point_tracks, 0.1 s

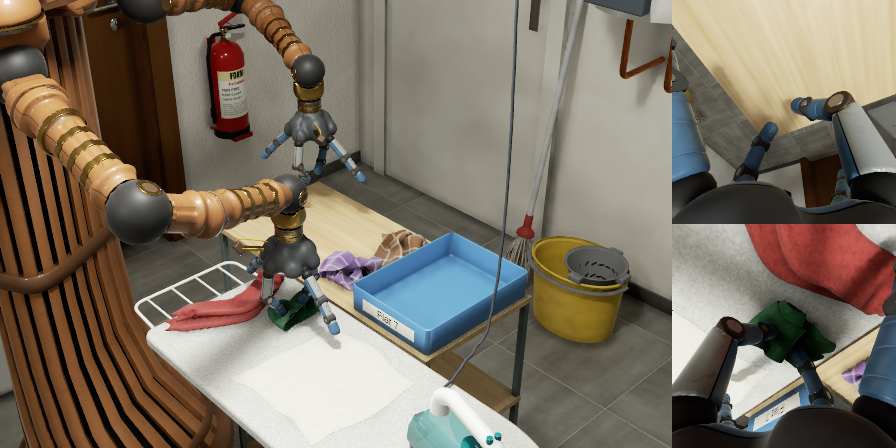R -98 176 2053, 0 84 54, 76 -35 55, 30, tips 0 -25 179, 146 0 157, 0 25 179, -146 0 157. L -62 -135 2442, 2 85 52, -50 46 -74, 34, tips 0 27 179, 146 0 157, 0 -27 179, -146 0 158. Base. Camera 2124, -2 -86 -52
0: (288.8, 258.0, 1.989)
1: (281.3, 307.7, 2.040)
2: (299.3, 298.6, 2.067)
3: (0.000, -0.025, 0.179)
4: (0.146, 0.000, 0.157)
5: (0.000, 0.025, 0.179)
6: (-0.146, 0.000, 0.157)
10: (309.5, 129.6, 2.380)
11: (305.8, 175.7, 2.422)
12: (316.4, 167.0, 2.462)
13: (0.000, 0.027, 0.179)
14: (0.146, 0.000, 0.157)
15: (0.000, -0.027, 0.179)
16: (-0.146, 0.000, 0.158)
base: (0.000, 0.000, 0.000)

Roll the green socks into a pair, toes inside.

0: (283.0, 260.3, 1.979)
1: (281.2, 308.1, 2.040)
2: (298.9, 296.6, 2.064)
10: (309.5, 129.7, 2.380)
11: (305.8, 175.7, 2.422)
12: (316.5, 167.0, 2.462)
16: (-0.146, 0.000, 0.157)
